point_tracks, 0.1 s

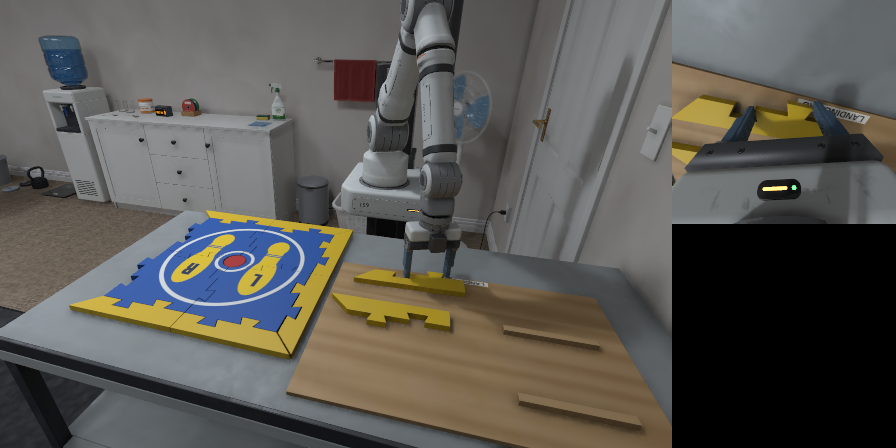R 209 110 837, -1 89 45, 100 -3 9, 83. Base. Camera 502, 0 -89 -45
0: (432.8, 224.3, 0.783)
1: (403.9, 271.7, 0.833)
2: (447.5, 269.7, 0.842)
base: (0.000, 0.000, 0.000)

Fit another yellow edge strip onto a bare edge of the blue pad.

0: (433.1, 221.9, 0.780)
1: (406.2, 269.6, 0.830)
2: (446.0, 267.8, 0.838)
